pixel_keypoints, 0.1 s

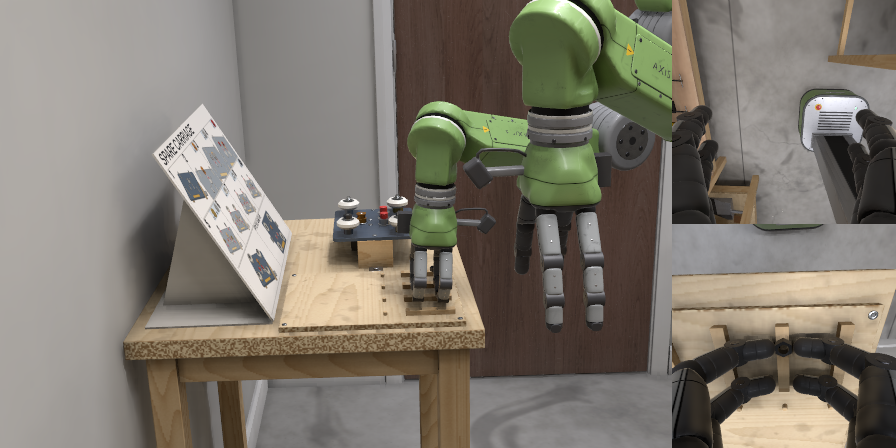R 140 112 1304, -3 95 30, -3 30 -95, 14, tips 18 -14 130, 18 16 131, -18 15 130, -18 -16 130. L 219 63 857, 5 95 30, 1 -30 95, 126, tips 18 74 147, 18 -74 147, -18 -74 147, -18 74 147. Base. Camera 1336, -5 -95 -30

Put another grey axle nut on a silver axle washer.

R596496500590603497591614503t500502500i500495500m500495500r500504500 L720419500701555500735636500 B500500500
